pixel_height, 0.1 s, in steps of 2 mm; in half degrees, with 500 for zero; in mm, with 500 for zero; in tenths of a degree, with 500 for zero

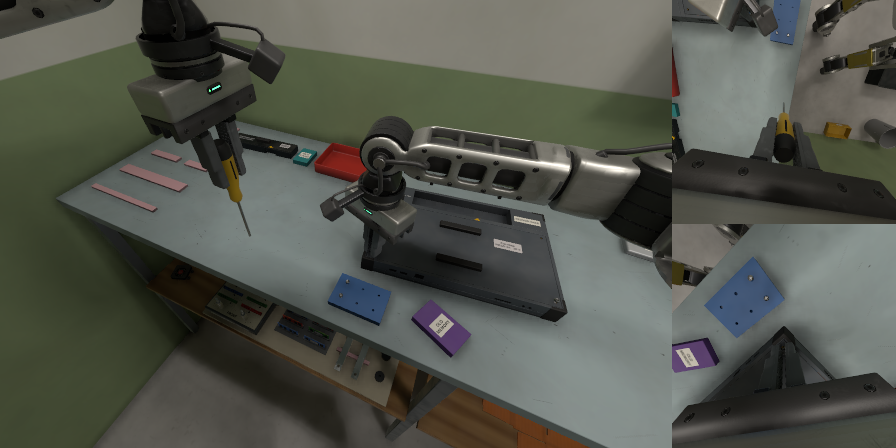R 68 403 323, 0 100 -1, -65 1 76, 6. L -139 213 296, 2 100 0, -47 1 -88, 21. Base. Camera 1307, 0 72 69, 100 0 0

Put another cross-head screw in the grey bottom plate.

R371247451500500500494 L227170547500500500479 B500500500
